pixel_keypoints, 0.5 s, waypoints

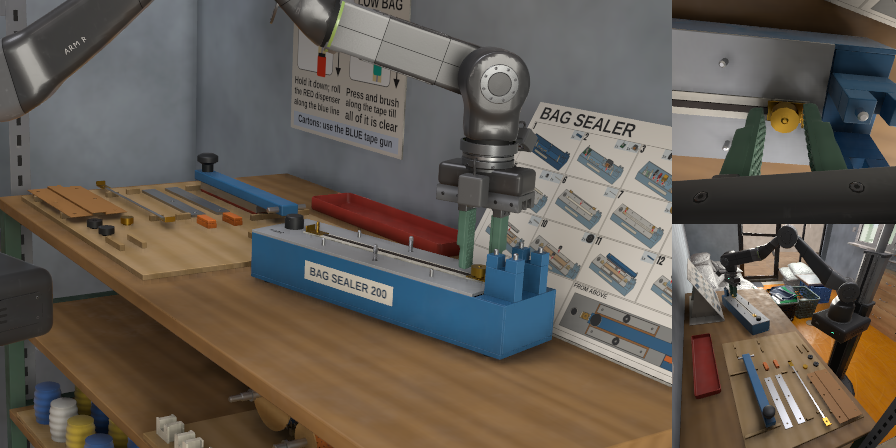R 179 46 1371, -4 97 24, 83 17 -53, 28. Base. Camera 461, 4 -97 -24

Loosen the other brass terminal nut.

R649412499637550496648556503 B500500500
